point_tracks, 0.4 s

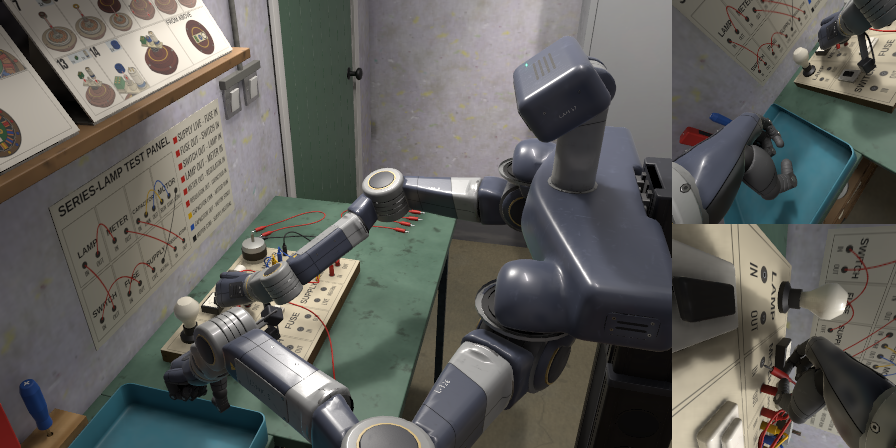R -230 173 1357, -5 15 99, -99 8 -6, 0, tips 17 37 105, 19 57 107, 7 45 63, -10 42 56, -22 41 51. L -208 291 951, 5 87 49, 73 31 -61, 10, tips 18 -29 106, 18 -65 108, 6 -43 74, -10 -41 66, -22 -39 59. Base. Camera 874, -5 -87 -50
0: (229.8, 295.8, 1.238)
1: (240.8, 296.6, 1.357)
2: (232.3, 297.3, 1.356)
3: (0.017, 0.037, 0.105)
4: (0.019, 0.057, 0.107)
5: (0.007, 0.045, 0.063)
6: (-0.010, 0.042, 0.056)
7: (-0.022, 0.041, 0.051)
10: (196.2, 344.3, 0.892)
11: (213.9, 404.8, 0.942)
12: (202.9, 395.8, 0.960)
13: (0.018, -0.029, 0.106)
14: (0.018, -0.065, 0.108)
15: (0.006, -0.043, 0.074)
16: (-0.010, -0.041, 0.066)
17: (-0.022, -0.039, 0.059)
base: (0.000, 0.000, 0.000)

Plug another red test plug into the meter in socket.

0: (229.6, 295.8, 1.236)
1: (240.7, 296.7, 1.355)
2: (232.1, 297.5, 1.354)
3: (0.020, 0.049, 0.099)
4: (0.022, 0.044, 0.100)
5: (0.007, 0.046, 0.063)
6: (-0.011, 0.042, 0.056)
7: (-0.021, 0.042, 0.051)
10: (195.9, 344.4, 0.892)
11: (213.6, 404.9, 0.942)
12: (202.7, 395.9, 0.960)
13: (0.018, -0.029, 0.107)
14: (0.017, -0.064, 0.108)
16: (-0.010, -0.040, 0.065)
